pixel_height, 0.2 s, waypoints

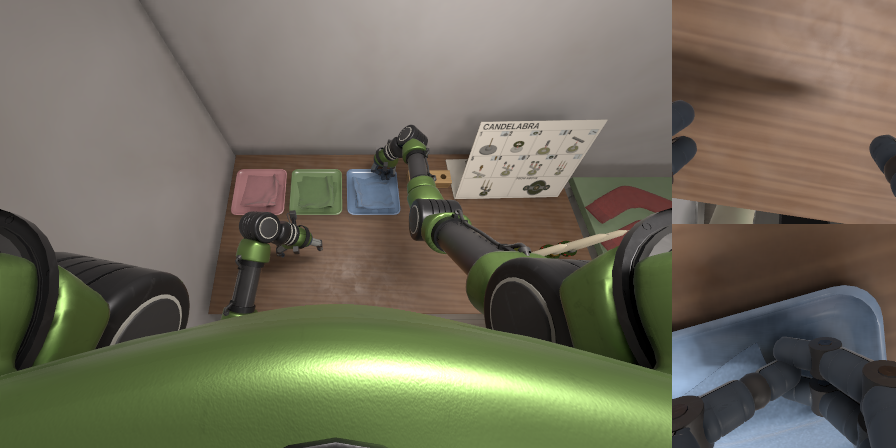R 193 876 554, 6 100 -1, 98 -6 -17, 0, tips 0 1 138, 12 3 142, -12 2 142. L -114 770 210, -2 100 0, 100 2 9, 105, tips 0 62 146, 12 -61 147, -12 -61 147. Base. Head 0 69. Camera 897, 0 93 36, 100 0 0

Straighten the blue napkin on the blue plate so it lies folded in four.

R382175021500500500505t500487508i500508505m500509505 L300248127500500500501t500500500i500500500m500500500 B500500500
